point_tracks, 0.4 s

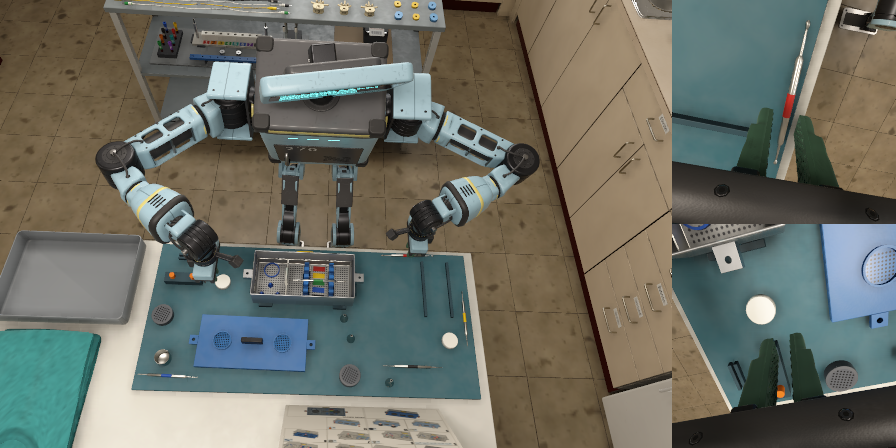R -333 137 1267, -6 49 87, -2 87 -49, 12. L 229 80 1440, -7 47 88, 1 -88 48, 21. Base. Camera 1358, 5 -48 -88
0: (204.1, 254.5, 1.163)
1: (213.3, 267.9, 1.275)
2: (211.6, 279.0, 1.259)
10: (418.0, 230.9, 1.334)
11: (408.9, 242.8, 1.449)
12: (409.7, 254.8, 1.430)
base: (0.000, 0.000, 0.000)

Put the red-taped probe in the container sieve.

0: (204.2, 254.5, 1.163)
1: (213.4, 267.9, 1.275)
2: (211.7, 279.0, 1.259)
10: (415.6, 235.6, 1.374)
11: (406.5, 246.9, 1.489)
12: (407.5, 258.5, 1.469)
